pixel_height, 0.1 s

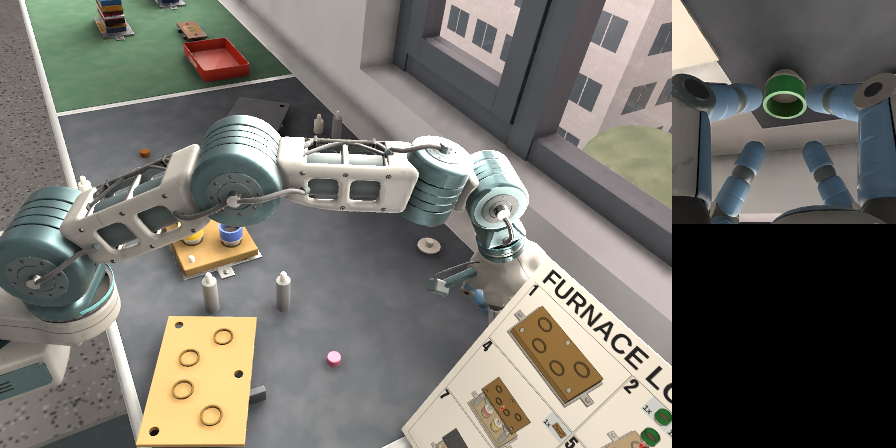R 308 602 524, 40 91 6, 47 -27 84, 56, tips 0 -37 158, 37 0 157, 0 37 158, -37 0 158. Base. Camera 667, 4 64 76, 100 -6 0

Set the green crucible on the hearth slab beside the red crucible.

R512325040500500500501i500500500m500500500r500500499 B500500500
